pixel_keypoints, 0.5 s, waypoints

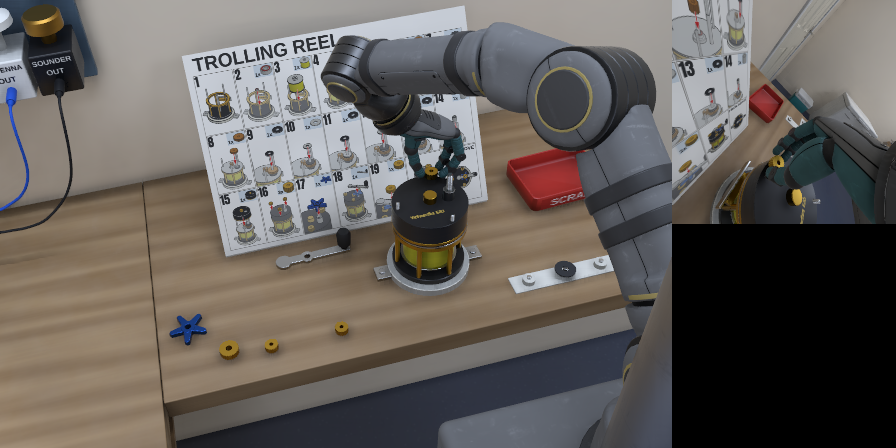R 132 -76 1050, 5 70 71, 98 -16 9, 16, tips 13 24 105, 20 53 106, 5 54 106. Base. Camera 1658, -6 -71 -70

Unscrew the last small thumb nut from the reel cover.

R596312501587418503601418498t502516495i499493497m500493497 B500500500
